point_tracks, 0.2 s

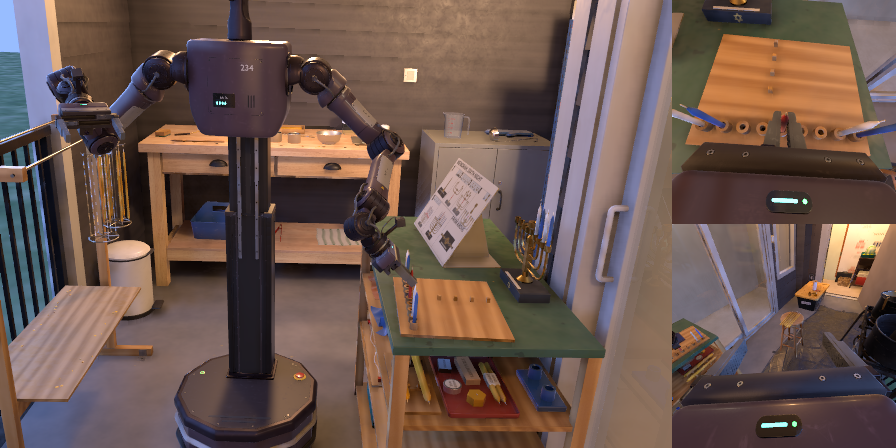R -563 -207 1364, 51 59 -62, -82 13 -55, 110. L 204 152 1572, 68 70 21, -4 33 -94, 8. Base. Camera 725, 4 -94 -33
0: (81.6, 110.1, 1.439)
1: (122.6, 133.1, 1.400)
2: (64.0, 135.6, 1.328)
10: (381.0, 248.8, 1.547)
11: (411.1, 281.7, 1.559)
12: (410.3, 277.3, 1.586)
base: (0.000, 0.000, 0.000)

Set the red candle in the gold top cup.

0: (81.6, 110.0, 1.439)
1: (122.6, 133.0, 1.400)
2: (64.1, 135.6, 1.328)
10: (381.1, 248.2, 1.547)
11: (411.2, 281.2, 1.559)
12: (410.3, 276.9, 1.586)
